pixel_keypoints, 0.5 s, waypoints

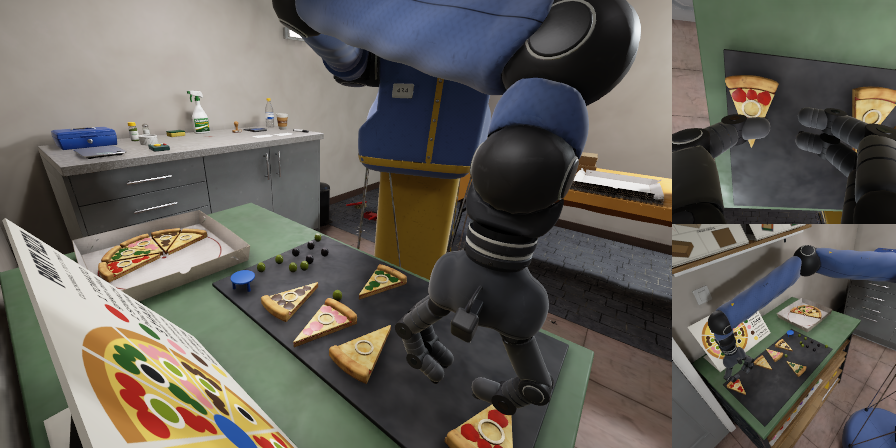R 149 191 382, -4 91 42, -76 -30 58, 29, tips 0 -27 158, 15 24 160, -15 25 160. Base. Camera 394, 2 -91 -41

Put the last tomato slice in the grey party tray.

R693667429688813425638764443t500500500i500500500m500499500
